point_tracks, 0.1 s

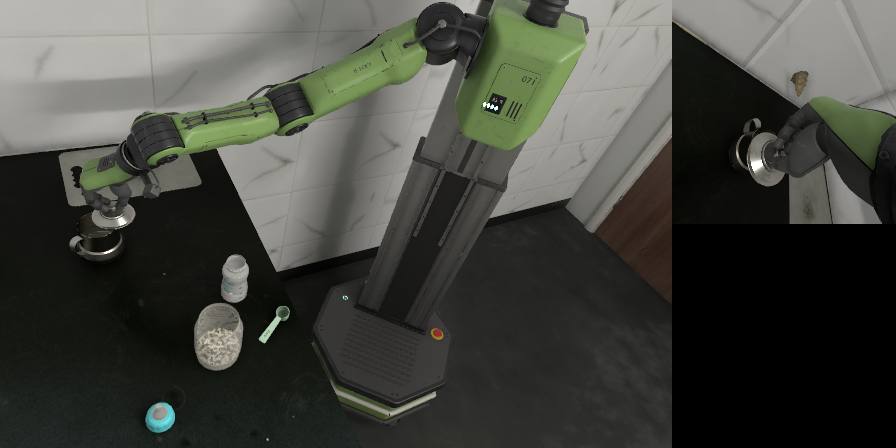R -439 -39 935, -21 49 85, -98 -6 -20, 10, tips 16 34 124, 23 58 125, 6 59 126, -10 43 56. Camera 854, 19 -70 -69
0: (97.2, 166.5, 0.833)
1: (118.5, 203.4, 0.938)
2: (102.2, 202.4, 0.932)
3: (0.016, 0.034, 0.124)
4: (0.023, 0.058, 0.125)
5: (0.006, 0.059, 0.126)
6: (-0.010, 0.043, 0.056)

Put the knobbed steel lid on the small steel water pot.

0: (81.3, 165.1, 0.839)
1: (99.9, 201.4, 0.943)
2: (88.8, 201.1, 0.938)
3: (0.016, 0.045, 0.121)
4: (0.023, 0.054, 0.124)
5: (0.006, 0.052, 0.123)
